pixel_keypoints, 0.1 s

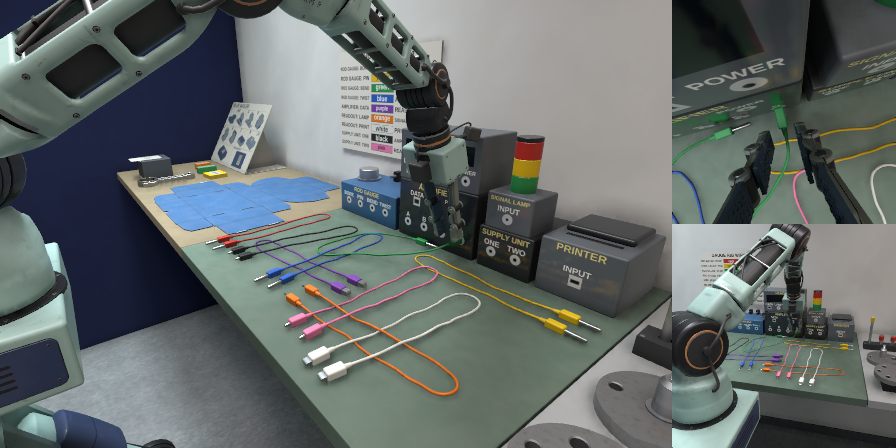R 219 7 769, 29 82 50, 57 28 -77, 28. Base. Camera 355, -3 -94 -35

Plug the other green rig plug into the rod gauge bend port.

R587411502591488498606497501 B500500500
